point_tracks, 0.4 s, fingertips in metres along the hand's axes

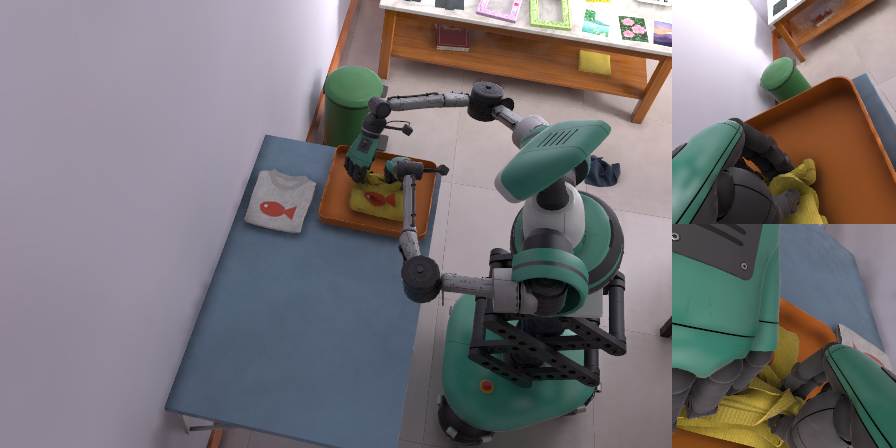R 84 -144 2150, -4 58 81, -45 72 -53, 5, tips 16 40 123, 21 59 126, 4 59 126, -13 53 122, -28 55 109. L 199 -119 2137, -4 58 82, 6 82 -57, 7, tips 15 -39 122, 22 -61 125, 4 -61 125, -13 -57 122, -27 -58 109. Base. Camera 1705, 4 -58 -81
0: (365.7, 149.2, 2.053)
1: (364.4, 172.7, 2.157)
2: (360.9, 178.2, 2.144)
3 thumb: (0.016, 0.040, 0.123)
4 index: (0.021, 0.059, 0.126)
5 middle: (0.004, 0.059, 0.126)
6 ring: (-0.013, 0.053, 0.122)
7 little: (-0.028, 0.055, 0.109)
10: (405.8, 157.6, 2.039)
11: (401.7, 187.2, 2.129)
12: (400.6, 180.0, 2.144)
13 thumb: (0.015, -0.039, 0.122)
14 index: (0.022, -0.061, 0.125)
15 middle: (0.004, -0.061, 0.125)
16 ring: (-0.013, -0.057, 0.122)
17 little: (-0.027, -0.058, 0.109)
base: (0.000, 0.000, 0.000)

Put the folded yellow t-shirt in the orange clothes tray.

0: (365.8, 147.1, 2.057)
1: (364.2, 171.2, 2.160)
2: (361.4, 175.6, 2.149)
3 thumb: (0.018, 0.059, 0.115)
4 index: (0.020, 0.046, 0.120)
5 middle: (0.004, 0.052, 0.123)
10: (406.2, 155.3, 2.043)
11: (402.1, 184.1, 2.135)
12: (401.3, 179.0, 2.146)
13 thumb: (0.017, -0.054, 0.116)
14 index: (0.021, -0.049, 0.121)
15 middle: (0.005, -0.055, 0.123)
